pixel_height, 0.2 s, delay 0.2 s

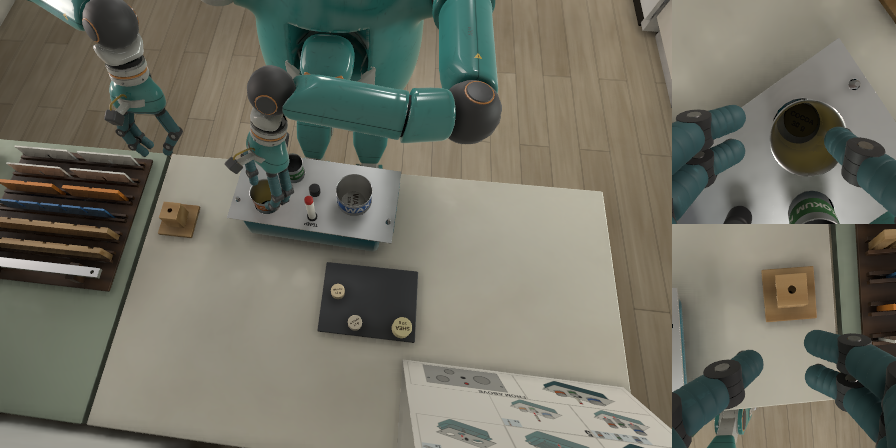R -369 653 437, -10 95 -29, -99 -5 16, 24, tips 0 -21 146, 12 20 147, -12 20 147. L -167 707 368, -22 95 -21, -66 1 75, 47, tips 0 33 146, 12 -31 147, -12 -31 147. Base. Camera 870, -4 92 38, 100 4 0

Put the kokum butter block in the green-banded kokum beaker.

R155146217500500500501t500499500i500500500m500500500 L283228163502483498504t500502500i500498500m500498500
